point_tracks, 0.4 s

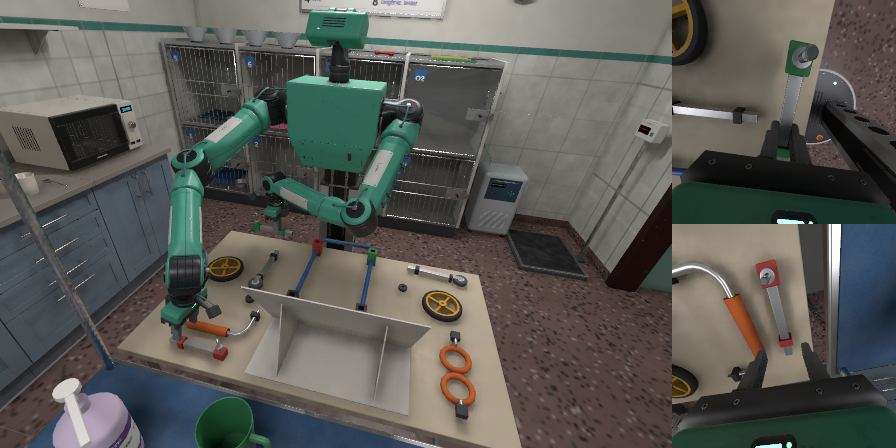R -397 273 815, -27 78 56, -29 49 -82, 50. L -233 26 1235, -5 85 52, 28 -49 83, 15. Base. Camera 761, 5 -85 -52
0: (184.3, 296.8, 0.748)
1: (193.3, 316.6, 0.844)
2: (174.9, 337.0, 0.786)
10: (275.3, 202.8, 1.173)
11: (278.7, 227.2, 1.250)
12: (274.9, 231.7, 1.221)
base: (0.000, 0.000, 0.000)

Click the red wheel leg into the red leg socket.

0: (185.0, 300.7, 0.752)
1: (192.8, 320.1, 0.848)
2: (175.3, 340.9, 0.789)
10: (275.2, 202.6, 1.174)
11: (277.8, 228.0, 1.244)
12: (275.6, 230.5, 1.227)
